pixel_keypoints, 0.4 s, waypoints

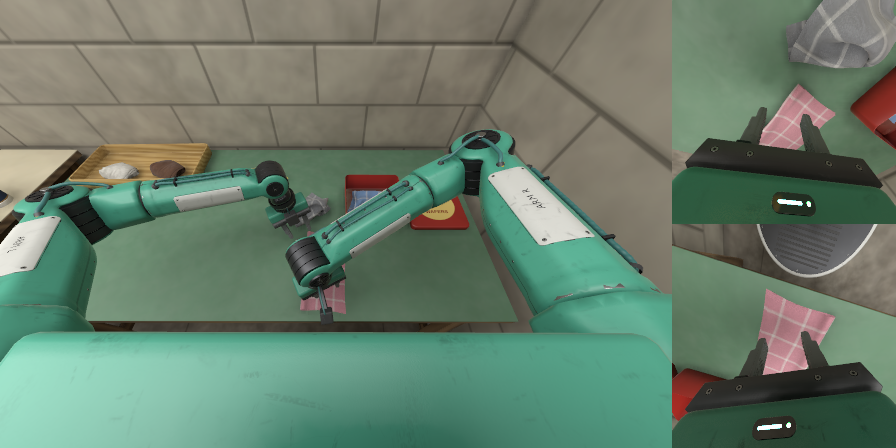R -27 171 595, 11 49 87, -89 43 -13, 50. L -115 19 701, 19 60 77, 89 -44 13, 50. Base. Head 0 54. Camera 660, 0 -58 -81

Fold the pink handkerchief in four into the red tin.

R505564499514572514491600484 L451471474472501490450522463 B500500500
